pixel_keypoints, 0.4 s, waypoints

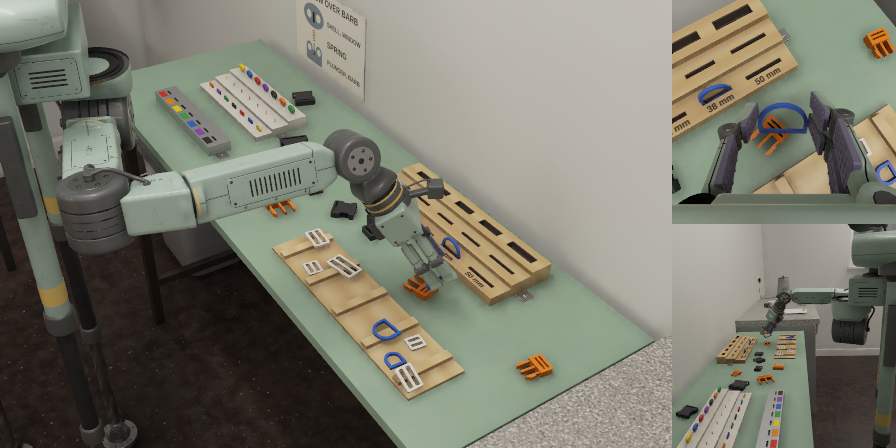R 162 62 1293, 57 66 49, 0 60 -80, 56. Base. Camera 901, 0 -80 -60

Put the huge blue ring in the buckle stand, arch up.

R571509496609530503629568510 B500500500
